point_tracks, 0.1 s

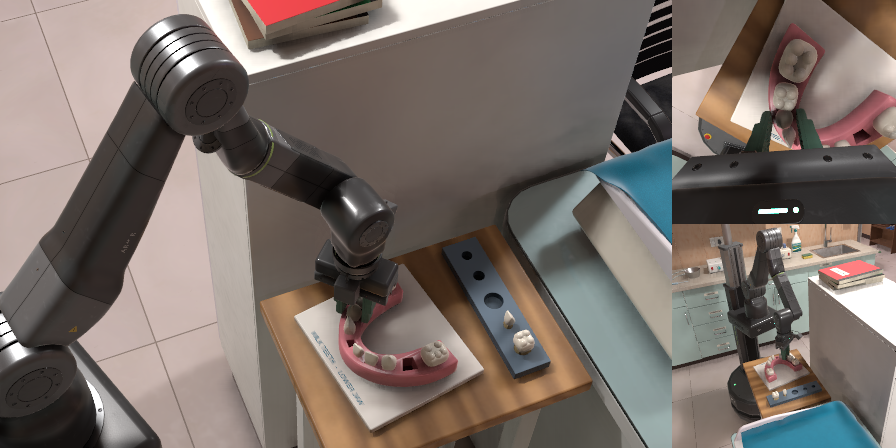R 27 126 1667, -2 61 79, 91 33 -24, 30. Base. Camera 1462, 2 -61 -79
0: (355.9, 260.9, 1.572)
1: (338.1, 302.0, 1.673)
2: (369.0, 313.8, 1.661)
base: (0.000, 0.000, 0.000)

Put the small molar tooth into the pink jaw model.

0: (356.1, 251.8, 1.554)
1: (338.1, 293.9, 1.655)
2: (369.3, 305.8, 1.643)
